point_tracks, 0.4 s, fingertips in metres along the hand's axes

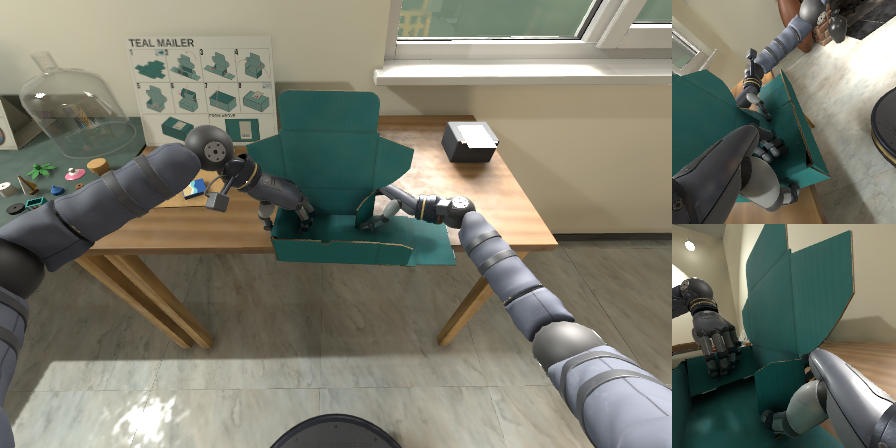R 54 -28 681, -84 46 27, -44 -89 16, 57, tips 22 12 125, 20 84 125, 4 83 125, -13 77 122, -27 80 110. L -106 10 609, -4 66 75, -99 7 -11, 48, tips 15 -19 124, 21 -79 125, 4 -84 125, -12 -81 122, -28 -81 109. Base. Head 0 49. Camera 1300, 0 -66 -75
0: (402.8, 186.4, 0.648)
1: (364.7, 225.5, 0.675)
2: (350.3, 197.4, 0.687)
3 thumb: (0.022, 0.012, 0.125)
4 index: (0.020, 0.084, 0.125)
5 middle: (0.004, 0.083, 0.125)
6 ring: (-0.013, 0.077, 0.122)
7 little: (-0.027, 0.080, 0.110)
10: (279.3, 185.0, 0.519)
11: (269.5, 228.7, 0.605)
12: (301.3, 226.4, 0.613)
13 thumb: (0.015, -0.019, 0.124)
14 index: (0.021, -0.079, 0.125)
15 middle: (0.004, -0.084, 0.125)
16 ring: (-0.012, -0.081, 0.122)
17 little: (-0.028, -0.081, 0.109)
base: (0.000, 0.000, 0.000)
head: (0.000, 0.851)

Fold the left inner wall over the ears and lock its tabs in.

0: (402.5, 187.3, 0.650)
1: (364.9, 226.8, 0.677)
2: (350.0, 198.0, 0.689)
3 thumb: (0.015, 0.009, 0.124)
4 index: (0.021, 0.082, 0.125)
7 little: (-0.027, 0.080, 0.109)
10: (278.9, 187.7, 0.539)
11: (273.0, 228.0, 0.629)
12: (298.9, 228.7, 0.629)
13 thumb: (0.015, -0.024, 0.123)
14 index: (0.021, -0.074, 0.125)
15 middle: (0.004, -0.079, 0.125)
16 ring: (-0.012, -0.080, 0.122)
17 little: (-0.028, -0.077, 0.109)
